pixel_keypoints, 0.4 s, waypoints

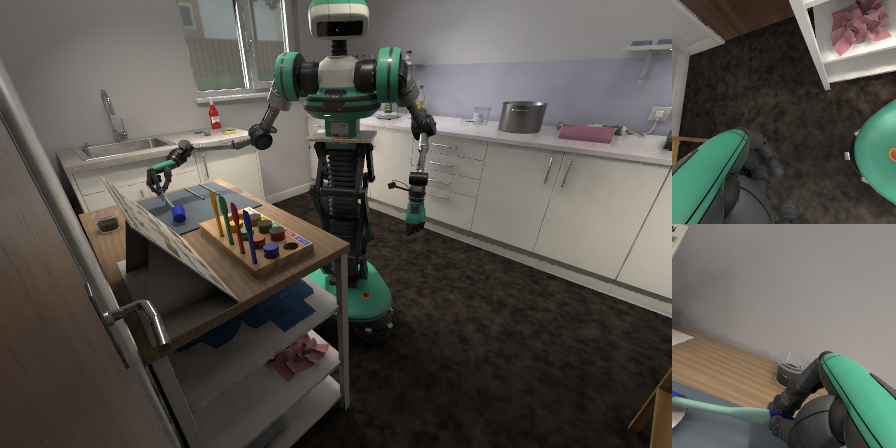R -691 -130 1179, 7 99 -8, -69 -1 -72, 0, tips 15 38 124, 24 50 126, 6 51 124, -10 43 55, -22 42 51. L 310 24 1261, 14 61 78, 22 -79 57, 12, tips 17 -28 107, 18 -67 108, 6 -43 74, -10 -40 66, -22 -39 59. Base. Camera 1347, -3 -89 -46

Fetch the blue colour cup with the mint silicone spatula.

R328380411327429444321428442t503516494i499496498m500493497r500500500l500500500 L574480500t500500500i499500500m500500500r500501500l500500500 B500500500
